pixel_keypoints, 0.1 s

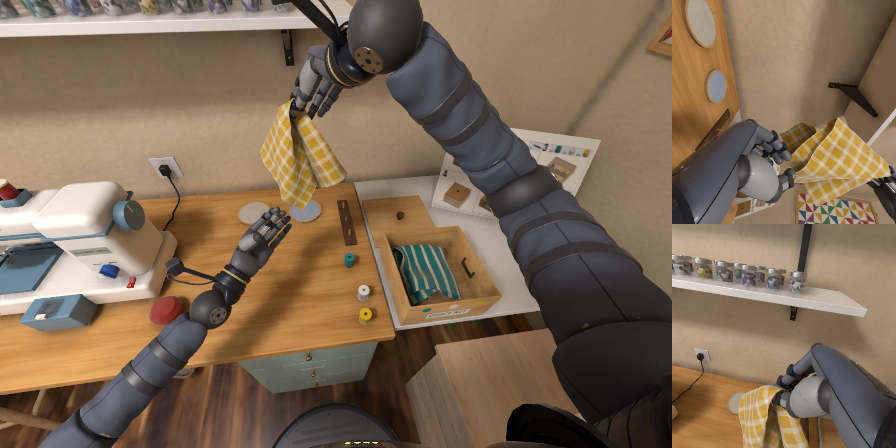R -69 -203 437, -53 42 73, 0 -87 50, 0, tips 16 38 125, 22 51 126, 6 48 126, -13 47 122, -28 49 109. L -127 -18 536, 71 -67 -20, 13 41 -90, 12, tips 16 -37 122, 20 -63 124, 4 -66 125, -13 -68 122, -28 -70 109. Base. Head -8 48. Camera 657, 0 -67 -74

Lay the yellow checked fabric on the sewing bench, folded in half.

R496226500t504537481i497479490m499489494r500500500l500501500 L405541500439492488441480511t498511502i501495502m500499501r500500500l500500500 B500500500
